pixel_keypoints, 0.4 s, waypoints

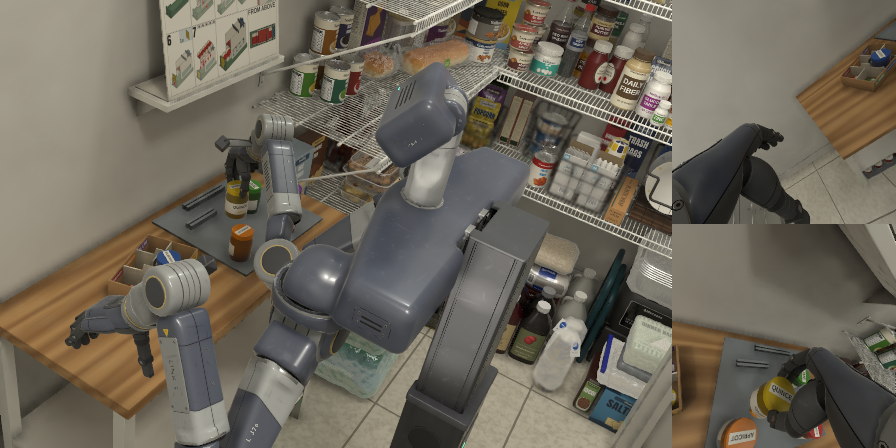R -231 -90 1660, -18 81 56, -45 -57 68, 44, tips 15 16 124, 24 74 125, 6 75 125, -10 42 57, -22 41 51. L -336 197 1092, -18 81 56, 85 41 -32, 96, tips 15 12 123, 21 -106 124, 4 -106 125, -13 -107 122, -28 -104 102. Base. Camera 1070, 18 -81 -56

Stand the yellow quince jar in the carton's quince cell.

R378385458377463462370446457t502527494i499487497m500486496r500501499l500501499 L284601500312715500256663500 B500500500
